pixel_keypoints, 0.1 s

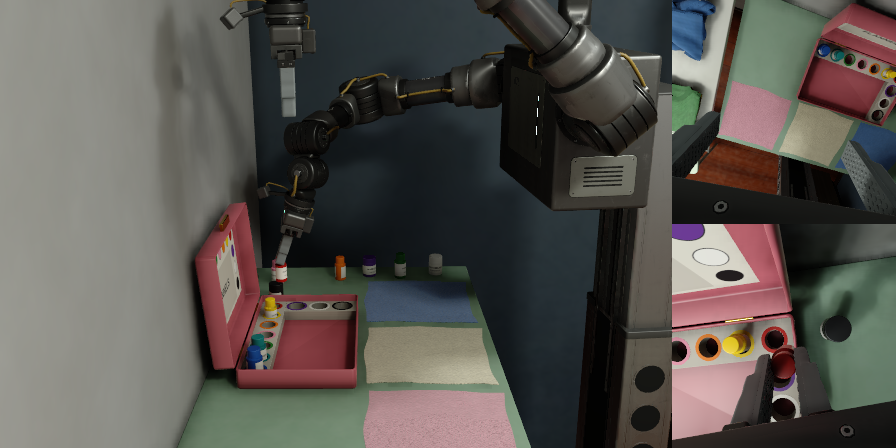R -127 76 1732, -31 91 26, -6 -29 96, 20. L -74 -191 1184, 2 95 30, -6 -29 95, 110. Camera 723, -2 -95 -30

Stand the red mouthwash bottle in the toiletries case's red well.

R454488493438563495439555491 L449202500
